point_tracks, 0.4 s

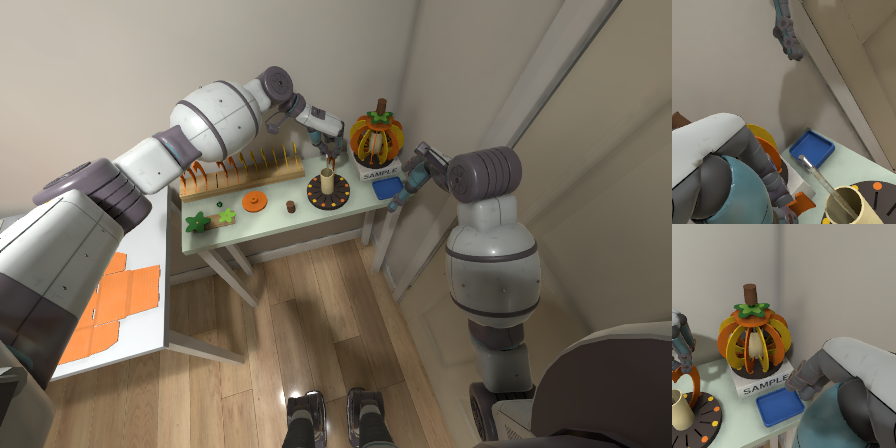R 164 -94 691, -47 37 80, 41 -72 56, 119, tips 21 -14 152, 30 130 154, 6 130 155. L -15 -220 859, 13 46 88, -99 5 13, 0, tips 22 -50 153, 26 -67 154, 9 -55 79. Base. Camera 758, 0 -51 -86
0: (438.1, 158.4, 0.594)
1: (393.0, 204.3, 0.651)
2: (408.3, 168.2, 0.730)
3: (0.021, -0.014, 0.152)
4: (0.030, 0.130, 0.154)
5: (0.006, 0.130, 0.155)
10: (323.5, 121.6, 0.754)
11: (326.9, 152.1, 0.860)
12: (333.3, 151.6, 0.858)
13: (0.022, -0.050, 0.153)
14: (0.026, -0.067, 0.154)
15: (0.009, -0.055, 0.079)
base: (0.000, 0.000, 0.000)

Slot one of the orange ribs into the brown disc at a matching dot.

0: (438.1, 158.4, 0.594)
1: (393.1, 204.2, 0.652)
2: (408.3, 168.2, 0.730)
10: (323.7, 122.5, 0.756)
11: (327.1, 152.8, 0.862)
12: (333.5, 152.3, 0.860)
13: (0.022, -0.049, 0.153)
14: (0.026, -0.068, 0.154)
